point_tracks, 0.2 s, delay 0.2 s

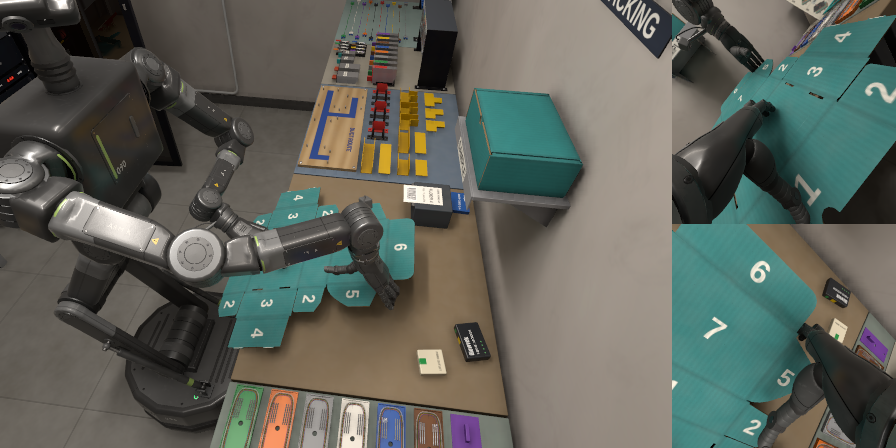R 46 145 952, -48 56 67, 87 41 28, 96, tips 15 -36 107, 21 130 107, 4 130 108, -13 131 104, -31 124 85. L -198 105 1123, 35 68 64, -81 -12 58, 96, tips 15 37 106, 21 -130 107, 4 -131 108, -13 -131 105, -31 -125 83. Base. Camera 1733, 2 -69 -72
0: (383.4, 258.9, 0.872)
1: (333.4, 275.3, 0.936)
2: (375.4, 293.4, 0.968)
3: (0.015, -0.036, 0.107)
4: (0.021, 0.130, 0.107)
5: (0.004, 0.130, 0.108)
6: (-0.013, 0.131, 0.104)
7: (-0.031, 0.124, 0.085)
10: (242.3, 232.1, 1.046)
11: (249.6, 257.2, 1.157)
12: (279.2, 264.6, 1.090)
13: (0.015, 0.037, 0.106)
14: (0.021, -0.130, 0.107)
15: (0.004, -0.131, 0.108)
16: (-0.013, -0.131, 0.105)
17: (-0.031, -0.125, 0.083)
base: (0.000, 0.000, 0.000)

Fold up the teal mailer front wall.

0: (374.8, 257.4, 0.862)
1: (324.9, 273.3, 0.928)
2: (367.4, 292.4, 0.959)
3: (0.015, -0.036, 0.106)
4: (0.021, 0.131, 0.107)
7: (-0.031, 0.125, 0.084)
10: (242.7, 232.5, 1.047)
11: (250.0, 257.5, 1.158)
12: (279.5, 264.9, 1.091)
13: (0.015, 0.036, 0.107)
15: (0.004, -0.130, 0.109)
